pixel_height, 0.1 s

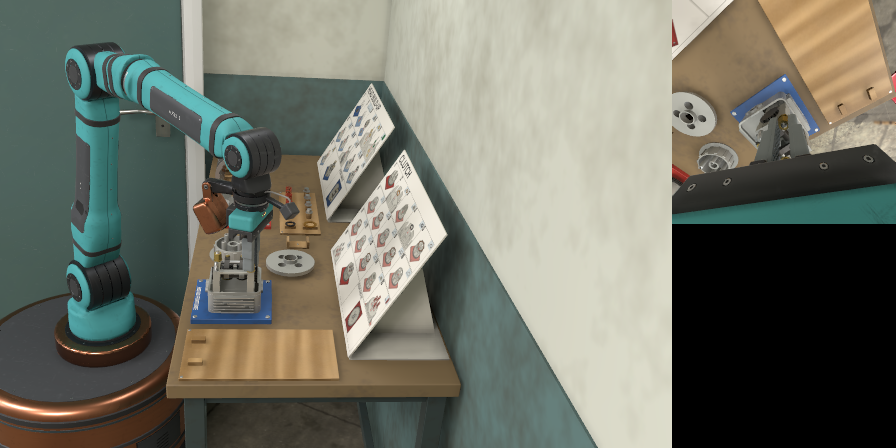R -122 659 1170, 0 100 0, -26 0 -96, 13. Camera 776, 3 44 90, 100 -7 0

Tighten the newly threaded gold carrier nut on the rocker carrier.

R250261117500503500487
